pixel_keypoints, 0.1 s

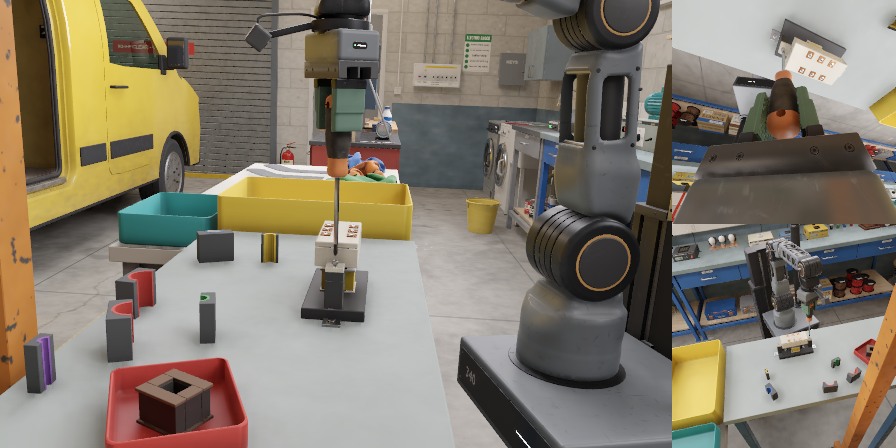R 4 -128 732, -2 97 23, -45 -21 86, 31. Base. Camera 298, 4 -97 -22

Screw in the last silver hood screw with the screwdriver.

R506191500510344523496343478 B500500500
